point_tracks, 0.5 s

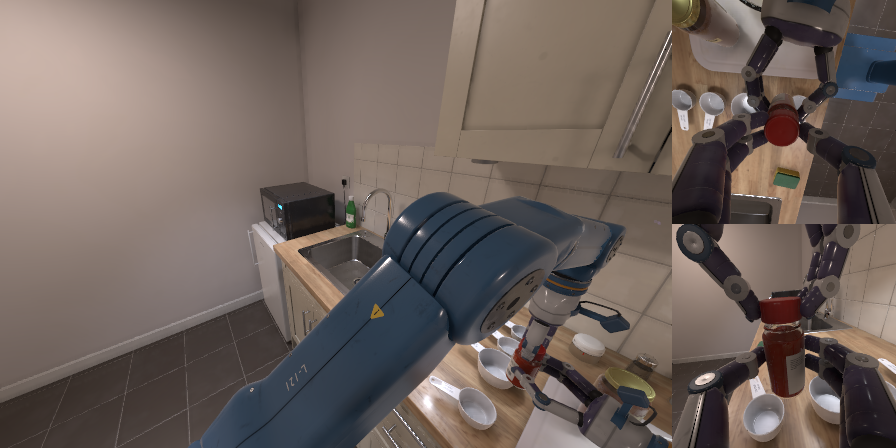R 389 292 455, -48 -30 82, 88 -18 45, 35, tips 0 -26 145, 12 27 146, -12 27 146. L 384 239 439, 2 92 39, -79 25 -56, 29, tips 0 23 145, 12 -24 146, -12 -23 146. Camera 635, -2 -92 -38
0: (615.9, 428.9, 0.357)
1: (519.5, 373.2, 0.443)
2: (532.9, 360.5, 0.468)
3: (0.000, -0.026, 0.145)
4: (0.012, 0.027, 0.146)
5: (-0.012, 0.027, 0.146)
10: (553.3, 296.8, 0.392)
11: (527.1, 352.5, 0.425)
12: (534.7, 338.4, 0.452)
13: (0.000, 0.023, 0.145)
14: (0.012, -0.024, 0.146)
15: (-0.012, -0.023, 0.146)

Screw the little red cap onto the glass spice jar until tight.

0: (615.9, 428.4, 0.357)
1: (521.4, 371.0, 0.446)
2: (531.2, 361.8, 0.465)
3: (0.000, -0.001, 0.134)
4: (0.012, 0.004, 0.139)
5: (-0.012, 0.008, 0.140)
10: (551.7, 296.3, 0.394)
11: (519.2, 341.8, 0.447)
12: (540.9, 348.2, 0.434)
13: (0.000, -0.002, 0.134)
14: (0.012, -0.003, 0.139)
15: (-0.012, -0.003, 0.139)
